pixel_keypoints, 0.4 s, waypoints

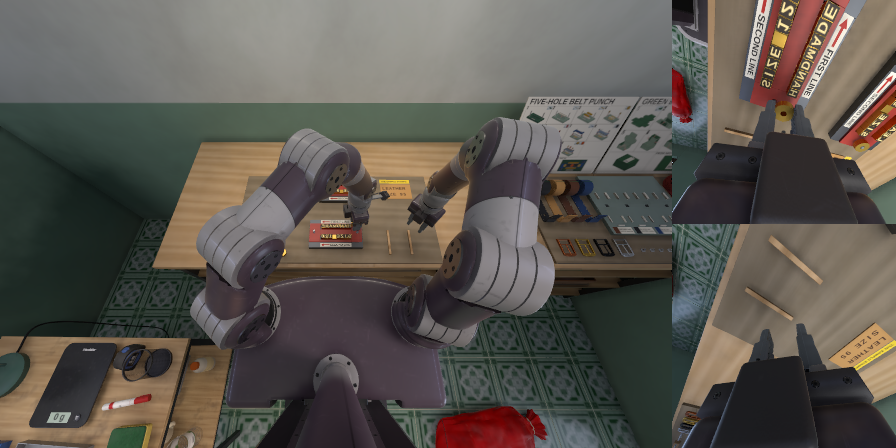R 281 2 784, 0 47 88, -71 -62 33, 35. L 70 -2 805, 0 46 89, -17 -88 45, 26. Base. Head 0 62. Camera 793, 0 -47 -88

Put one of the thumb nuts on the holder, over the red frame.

R591472500 L525477499521496496523510502 B500500500 E500499
